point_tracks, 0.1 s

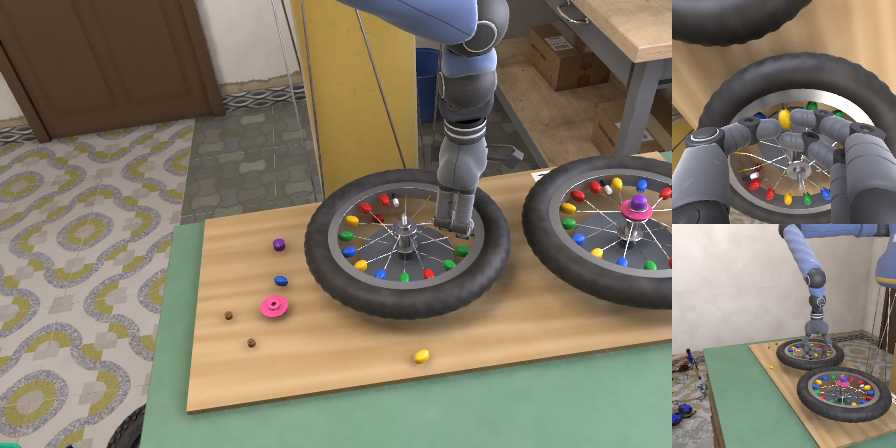R 208 -6 992, 11 72 69, -38 67 -64, 3, tips 0 -15 159, 15 16 161, -15 5 158. Camera 789, -11 -73 -67
0: (462.2, 163.0, 0.909)
1: (461.2, 214.8, 0.999)
2: (457.8, 224.0, 0.984)
3: (0.000, -0.015, 0.159)
4: (0.015, 0.016, 0.161)
5: (-0.015, 0.005, 0.158)

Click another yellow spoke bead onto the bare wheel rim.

0: (463.4, 168.7, 0.915)
1: (462.6, 219.4, 1.005)
2: (460.1, 227.6, 0.992)
3: (0.000, -0.010, 0.156)
4: (0.015, 0.010, 0.158)
5: (-0.015, 0.006, 0.158)
